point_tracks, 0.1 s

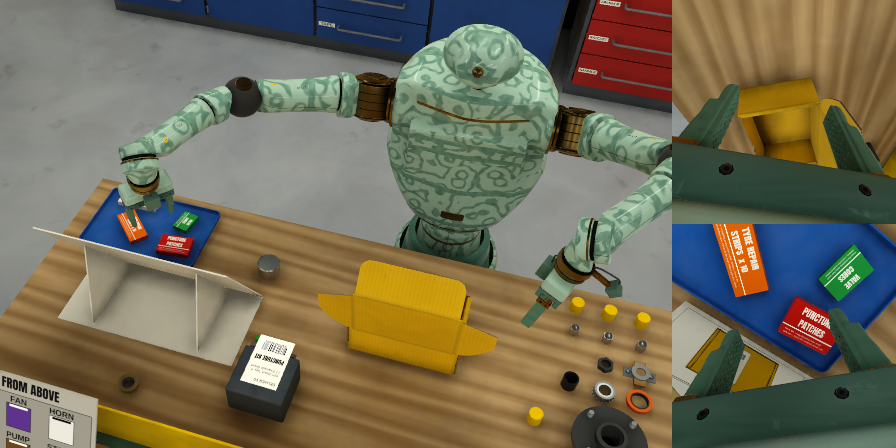R -431 -23 1687, -9 55 83, 86 -38 34, 78. L 392 162 1401, -28 64 72, -58 48 -66, 78. Base. Camera 1359, 1 -67 -75
0: (143.8, 182.7, 1.587)
1: (130.4, 221.0, 1.670)
2: (170.4, 205.4, 1.704)
10: (568.2, 269.9, 1.315)
11: (526.3, 320.9, 1.369)
12: (546.5, 292.8, 1.433)
base: (0.000, 0.000, 0.000)

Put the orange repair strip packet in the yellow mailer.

0: (141.6, 182.2, 1.589)
1: (127.7, 220.1, 1.672)
2: (167.9, 205.1, 1.706)
10: (569.2, 269.9, 1.315)
11: (527.3, 321.0, 1.368)
12: (546.9, 292.6, 1.433)
